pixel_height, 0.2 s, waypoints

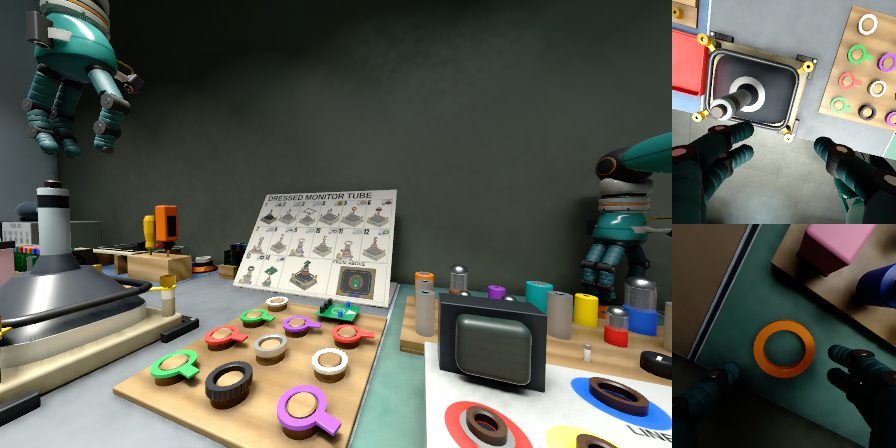R 541 141 428, -1 100 0, -97 -1 -24, 79, tips 0 -48 145, 12 47 147, -12 47 147. L -337 -97 303, -1 100 0, 99 1 -17, 54, tips 0 36 145, 12 -35 147, -12 -35 147. Base. Head -7 2. Camera 196, 0 4 100, 100 0 0

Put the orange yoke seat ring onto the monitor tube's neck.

R616290052500500500501t500500500i500500500m500500500 L081142293500500500499t500500500i500500500m500500500 B500500500 E500500
